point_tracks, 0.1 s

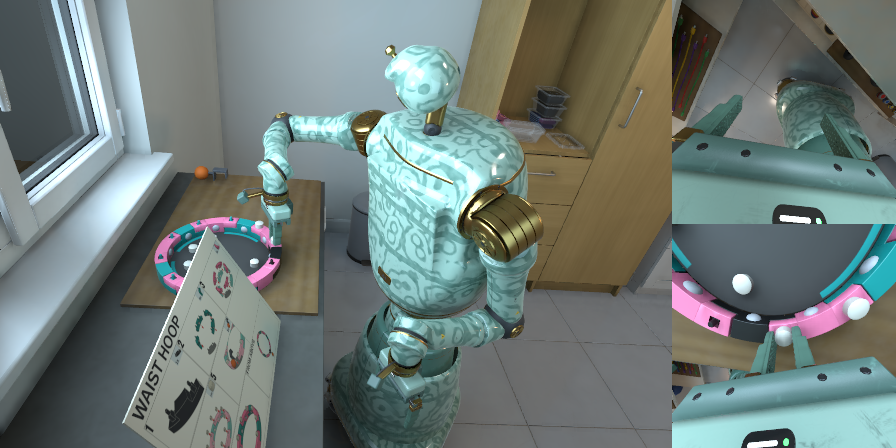R -171 39 1174, -9 84 54, -43 -52 73, 23. L 132 400 955, -8 83 55, -45 -52 73, 110. Base. Camera 1533, 8 -83 -54
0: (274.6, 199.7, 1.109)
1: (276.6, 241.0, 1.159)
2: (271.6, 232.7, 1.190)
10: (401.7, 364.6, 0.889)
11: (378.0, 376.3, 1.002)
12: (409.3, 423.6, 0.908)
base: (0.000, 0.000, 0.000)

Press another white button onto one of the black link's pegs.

0: (274.4, 200.7, 1.111)
1: (277.2, 243.2, 1.156)
2: (270.8, 232.3, 1.196)
